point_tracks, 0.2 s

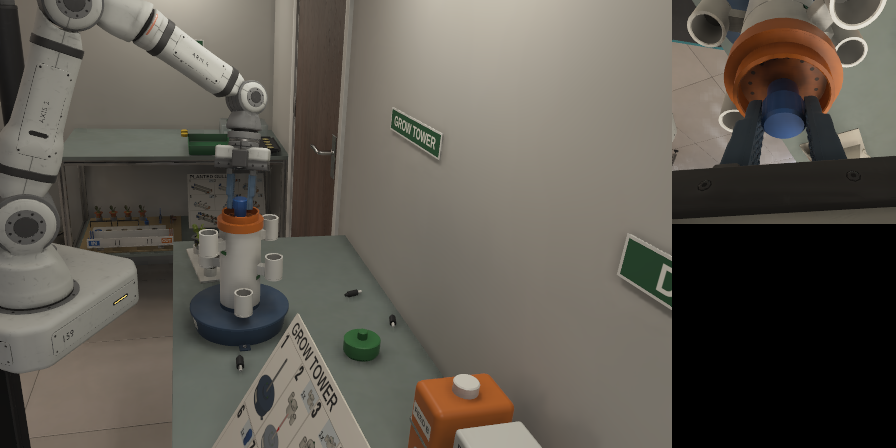R -205 -43 1249, -7 100 7, 100 7 0, 30. Base. Camera 1509, 6 -93 -36
0: (242.6, 146.4, 1.241)
1: (227.4, 201.9, 1.249)
2: (251.0, 203.6, 1.249)
base: (0.000, 0.000, 0.000)

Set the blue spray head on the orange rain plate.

0: (246.5, 147.3, 1.244)
1: (230.8, 202.1, 1.257)
2: (250.6, 204.6, 1.249)
